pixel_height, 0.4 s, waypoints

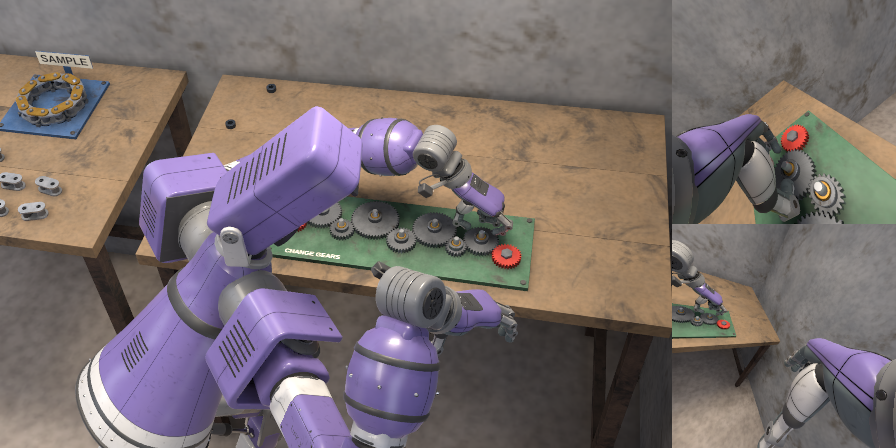R 125 1083 735, 0 100 0, 88 0 47, 96, tips 15 -12 123, 21 106 124, 4 106 125, -13 107 122. L 213 1342 1175, 0 100 -1, -95 0 32, 26, tips 16 -19 107, 16 -76 108, 6 -43 70, -10 -42 61. Base. Camera 1390, -5 74 67, 100 6 0

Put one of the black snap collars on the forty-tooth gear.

R465339306 L481215097500500500501t500500500i500500500m500499504r500501504 B500500500
